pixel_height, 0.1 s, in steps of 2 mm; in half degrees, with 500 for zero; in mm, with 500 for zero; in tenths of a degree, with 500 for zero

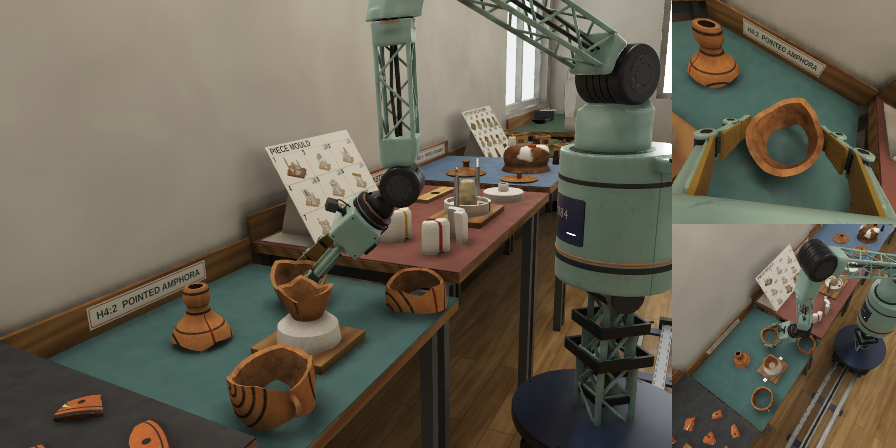R -116 460 1238, -71 67 22, 14 -17 98, 125. Base. Camera 1235, -1 26 97, 100 5 0

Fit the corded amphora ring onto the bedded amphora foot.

R295271398499497499490 B500500500
